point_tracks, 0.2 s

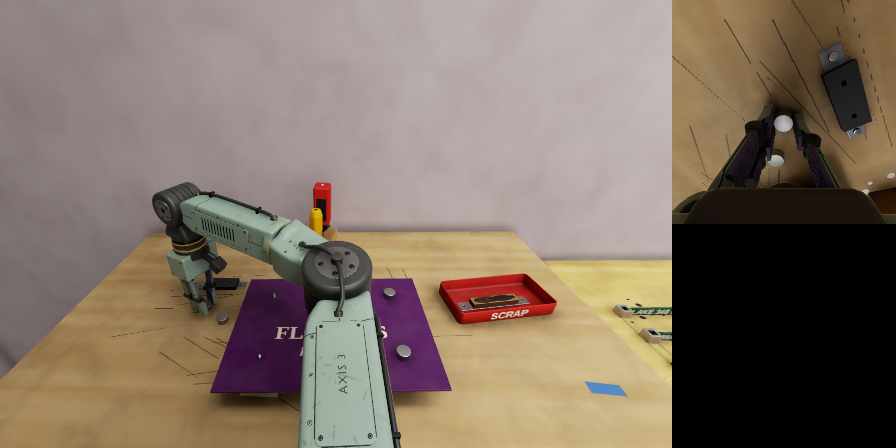R -298 177 705, 0 88 47, 46 -42 78, 23. Base. Camera 514, 0 -88 -48
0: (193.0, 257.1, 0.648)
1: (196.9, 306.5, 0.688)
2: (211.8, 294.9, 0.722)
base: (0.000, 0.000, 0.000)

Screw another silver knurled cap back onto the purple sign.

0: (190.5, 247.5, 0.637)
1: (196.6, 296.8, 0.681)
2: (208.0, 288.3, 0.706)
